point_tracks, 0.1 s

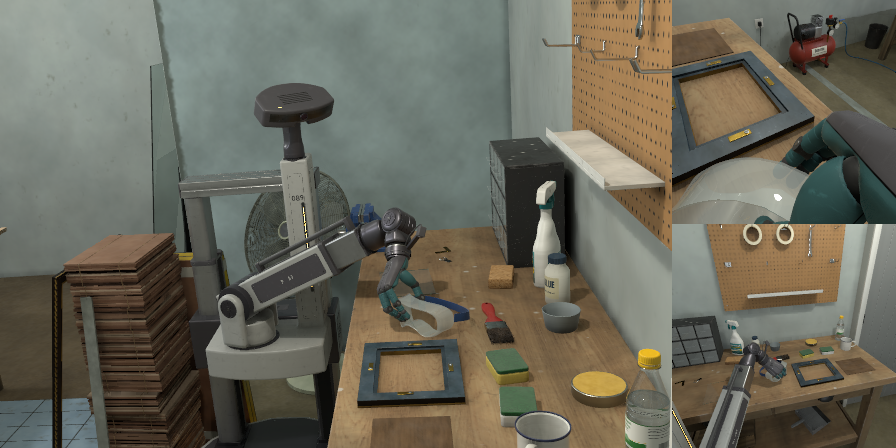R 179 207 1740, 51 85 -14, -78 39 -50, 36, tips 16 17 122, 21 68 123, 3 69 123, -13 66 120, -28 65 108. Camera 745, -10 -96 -27
0: (383.9, 266.8, 1.757)
1: (418.8, 304.9, 1.754)
2: (401.6, 315.4, 1.726)
3: (0.016, 0.017, 0.122)
4: (0.021, 0.068, 0.123)
5: (0.003, 0.069, 0.123)
6: (-0.013, 0.066, 0.120)
7: (-0.028, 0.065, 0.108)

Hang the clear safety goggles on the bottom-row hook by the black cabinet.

0: (383.4, 262.5, 1.754)
1: (416.1, 302.0, 1.747)
2: (403.5, 309.7, 1.727)
3: (0.016, 0.037, 0.117)
4: (0.020, 0.058, 0.121)
5: (0.004, 0.063, 0.121)
6: (-0.013, 0.062, 0.119)
7: (-0.027, 0.065, 0.108)
